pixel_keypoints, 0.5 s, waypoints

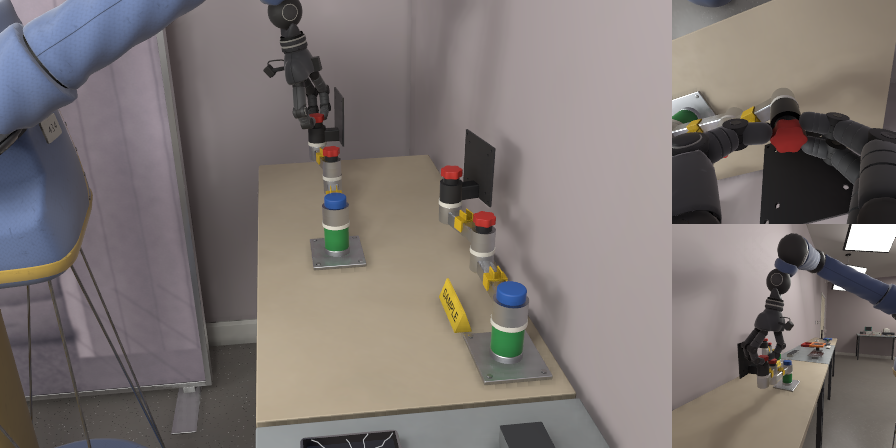R -50 -239 1649, 24 87 43, 26 -48 84, 29, tips 0 -24 156, 15 25 159, -15 31 161. Base. Camera 712, -3 -90 -44

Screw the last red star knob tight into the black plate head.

R466274499484350498473345501t500498502i500502500m500499498 B500500500
